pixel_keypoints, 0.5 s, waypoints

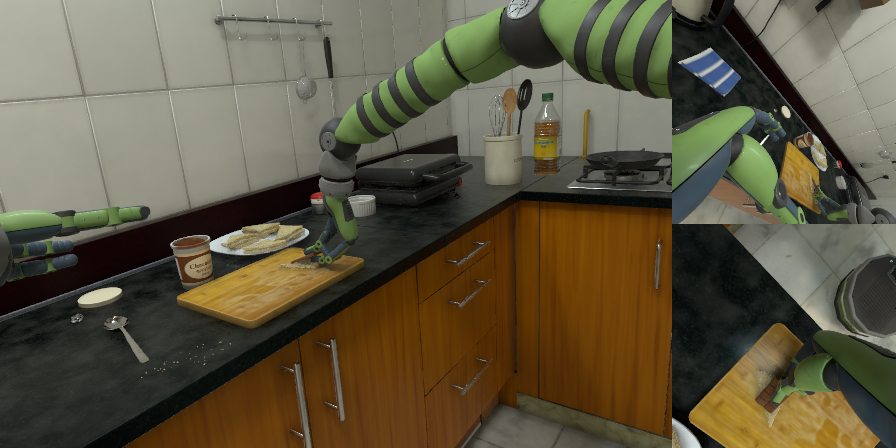R -49 59 1002, -60 60 53, 65 75 -12, 0, tips 17 33 146, 15 52 144, 7 35 76. L -256 11 527, 48 -9 87, 82 -33 -48, 118, tips 15 27 141, 23 -110 144, 6 -110 144. Camera 354, -10 -96 -26

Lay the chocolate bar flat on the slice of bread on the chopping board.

R508483503469532502478546501t499501500i500499500m500500499 L142537499303482499229542499
